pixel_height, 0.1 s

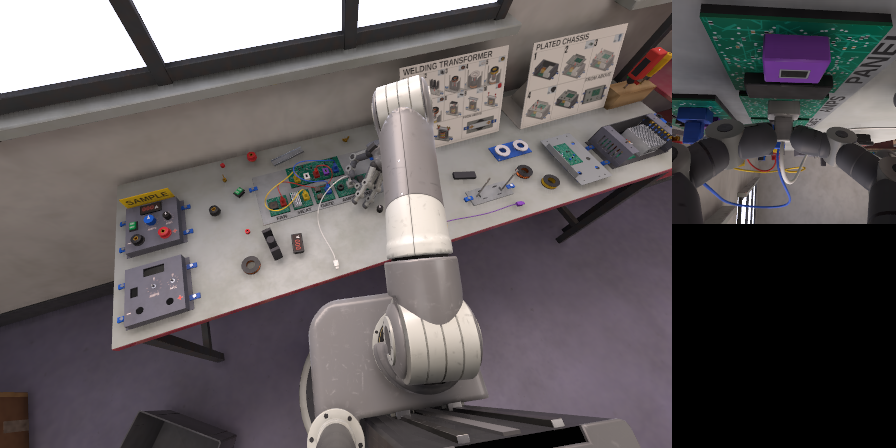R 54 816 640, -69 66 -28, 35 -3 -94, 9, tips 0 -18 158, 30 95 176, 0 15 161, -30 95 176. Base. Camera 852, 0 87 50, 100 0 0

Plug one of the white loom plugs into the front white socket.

R351179039500500500513t500492500i500508496m500508500r500508496 B500500500
